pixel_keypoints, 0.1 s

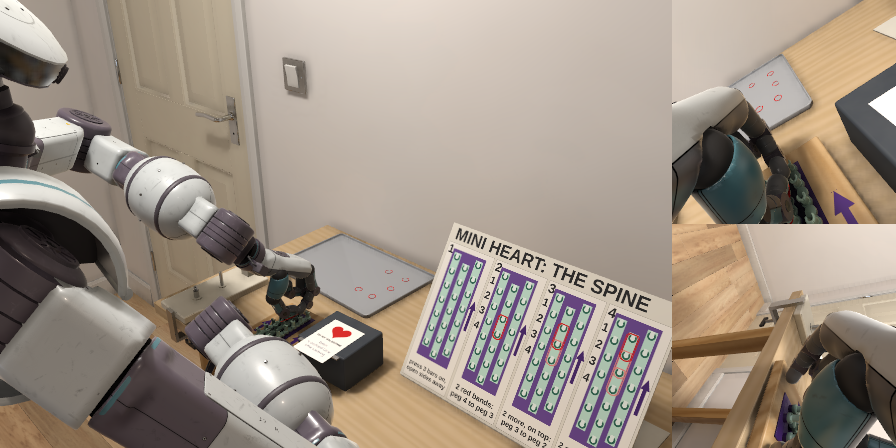R -181 244 1347, 46 43 78, -73 -32 60, 43, tips 13 16 151, 21 103 153, 9 54 93. L -80 184 1435, 12 90 43, -73 37 -57, 0, tips 22 -51 133, 28 -63 135, 9 -56 79. Camera 832, -5 -90 -44

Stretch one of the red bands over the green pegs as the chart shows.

R372666506420707504397684506t513498501i504499500m500500500 L452556502456636500466628501t505482489i503516489m500500501
